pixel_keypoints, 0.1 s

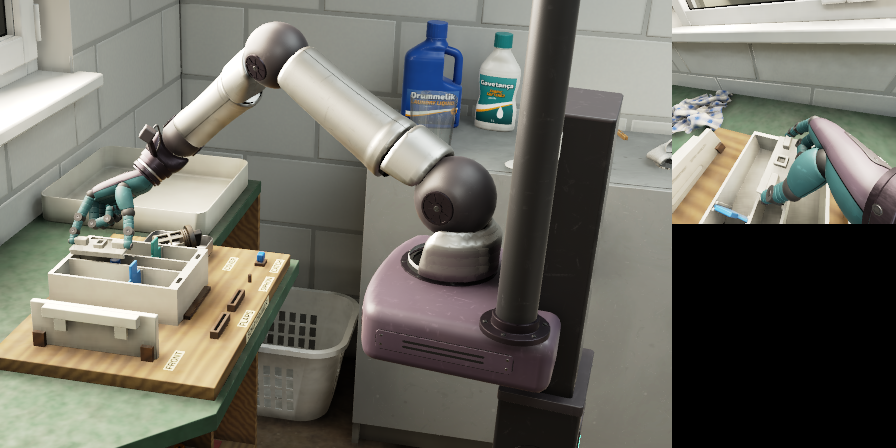R -410 26 1686, -11 96 -27, -98 -7 17, 60, tips 17 -3 125, 16 98 125, 7 45 62, -10 43 56, -22 42 51. Base. Camera 819, 4 -92 -39

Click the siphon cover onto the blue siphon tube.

R277427499285525501250523499t502545497i503452497m500500500r500500500l500500500
